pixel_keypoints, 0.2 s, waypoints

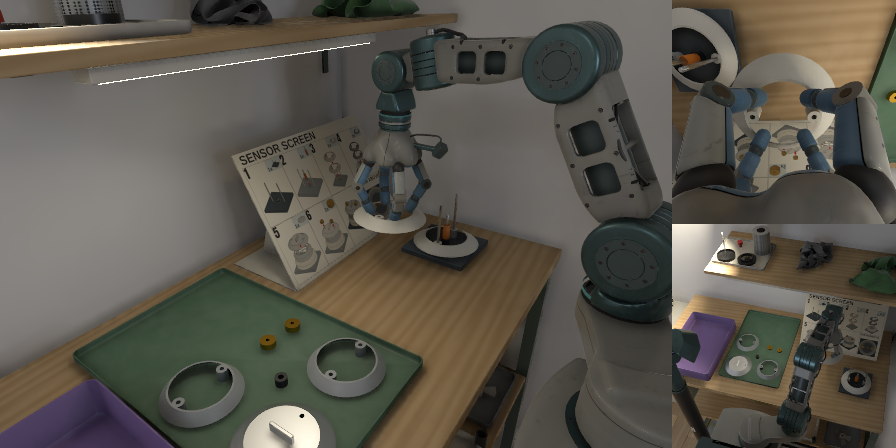R 109 -37 902, 0 89 45, -99 6 -11, 60, tips 0 -41 157, 39 0 157, 0 39 157, -40 0 157. Base. Camera 532, -3 -89 -45

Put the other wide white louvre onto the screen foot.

R578375528603457529544462526t500484502i525500502m500528502r478500502 B500500500
